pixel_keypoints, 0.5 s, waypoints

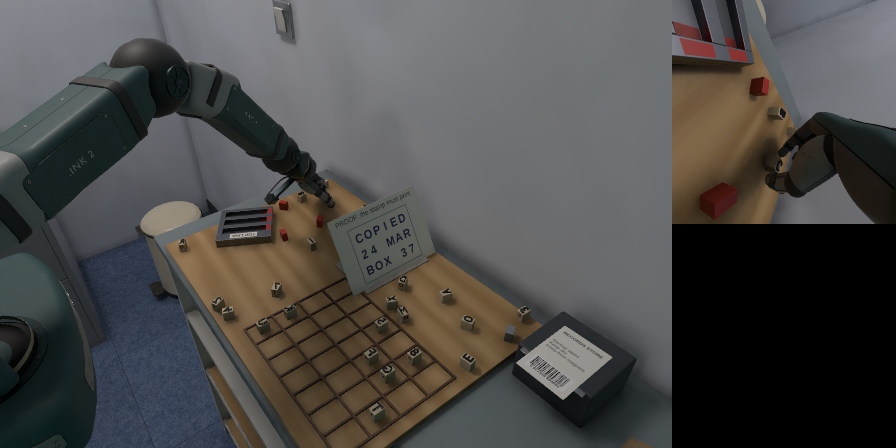R -20 -63 1155, 63 58 52, -26 -47 84, 16, tips 15 25 124, 15 68 125, 6 44 74. Base. Camera 655, -6 -81 -58

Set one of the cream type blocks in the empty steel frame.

R457411500492462504490455496t500507500i500491500m500500500 B500500500
